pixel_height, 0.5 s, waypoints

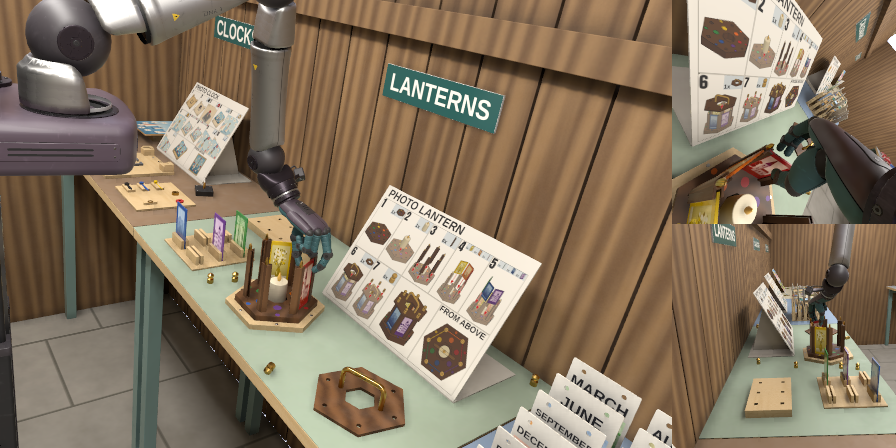R 24 517 1049, 5 99 -16, 90 -12 -43, 26, tips 15 26 124, 23 67 126, 6 67 125, -10 40 63, -21 37 59. Base. Camera 646, 6 37 93, 99 -16 0

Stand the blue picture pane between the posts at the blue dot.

R308251155501497500501t500500500i501500500m500501500r500501503l500501500 B500500500
